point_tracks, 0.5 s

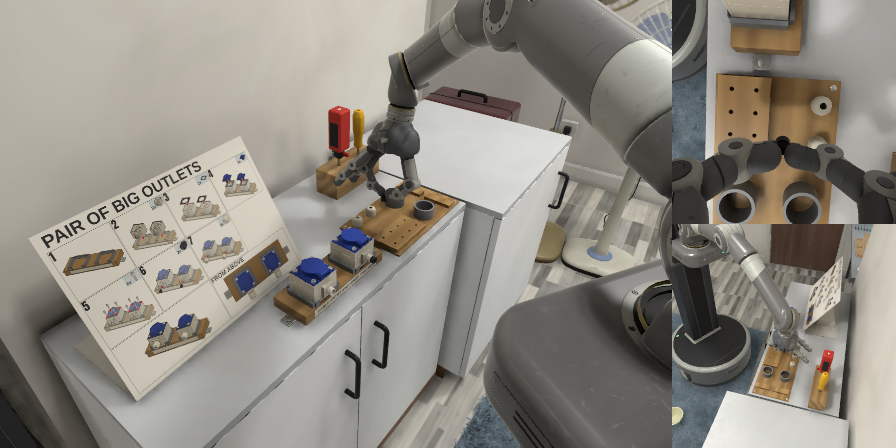R 112 -67 1099, -15 90 40, -78 -35 51, 2, tips 0 -14 158, 30 113 167, 0 10 161, -30 111 167. Base. Camera 674, -1 -81 -58
0: (393.5, 143.6, 1.051)
1: (387.3, 195.6, 1.093)
2: (379.4, 192.5, 1.104)
3: (0.000, -0.014, 0.158)
4: (0.030, 0.113, 0.167)
5: (0.000, 0.010, 0.161)
6: (-0.030, 0.111, 0.167)
base: (0.000, 0.000, 0.000)

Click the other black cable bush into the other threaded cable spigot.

0: (391.3, 156.2, 1.017)
1: (369.8, 207.2, 1.001)
2: (362.1, 204.0, 1.011)
3: (0.000, -0.011, 0.156)
4: (0.030, 0.112, 0.167)
5: (0.000, 0.006, 0.158)
6: (-0.030, 0.105, 0.171)
